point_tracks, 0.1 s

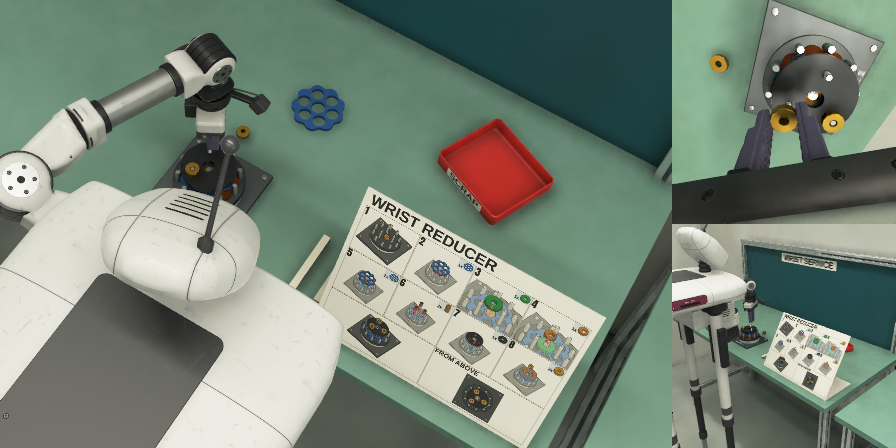R -215 -155 1960, -7 47 88, 0 88 -47, 24. Base. Camera 1791, 7 -47 -88
0: (210.7, 95.8, 1.854)
1: (213.1, 124.4, 1.970)
2: (211.7, 145.6, 1.949)
base: (0.000, 0.000, 0.000)

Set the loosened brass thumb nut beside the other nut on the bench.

0: (232.1, 85.7, 1.862)
1: (235.4, 121.0, 1.972)
2: (229.9, 129.4, 1.963)
